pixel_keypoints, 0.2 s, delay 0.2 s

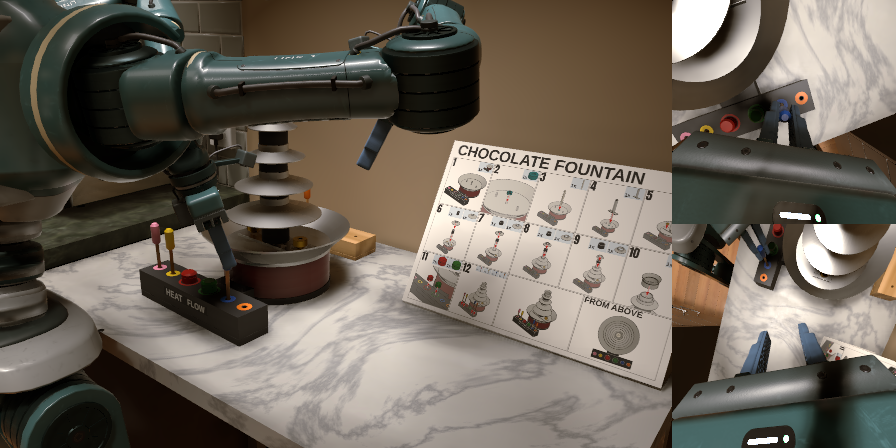R 47 -99 916, -42 83 36, 17 -32 93, 40. L -169 52 975, 28 88 39, 29 31 -91, 14. Base. Camera 487, 1 -95 -32

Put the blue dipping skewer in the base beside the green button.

R569285500 L363450501393562492388543511 B500500500
